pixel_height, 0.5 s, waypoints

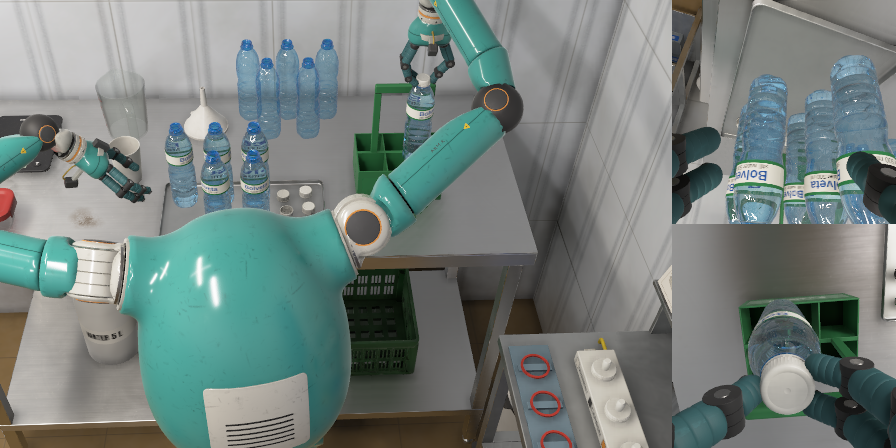R 215 1037 1473, -1 100 0, -100 -1 -3, 20, tips 0 -19 144, 12 20 146, -12 17 145. L -389 1200 1311, 65 72 24, -36 1 93, 73, tips 0 45 145, 12 -44 146, -12 -44 146. Base. Camera 1384, 2 71 70, 100 -3 0

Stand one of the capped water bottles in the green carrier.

R440076344500500499485t500534481i500467483m500472485 L136179184500500500501t500500500i500500500m500499501 B500500500
